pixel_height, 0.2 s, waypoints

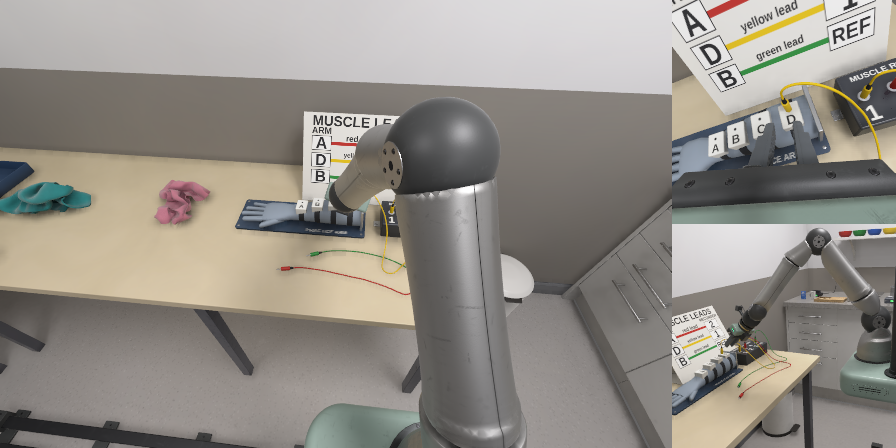R 36 568 628, 6 70 71, 94 19 -27, 21. Base. Head 6 47. Camera 717, 0 73 68, 100 0 0

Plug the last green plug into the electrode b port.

R347201149502501518500 B500500500
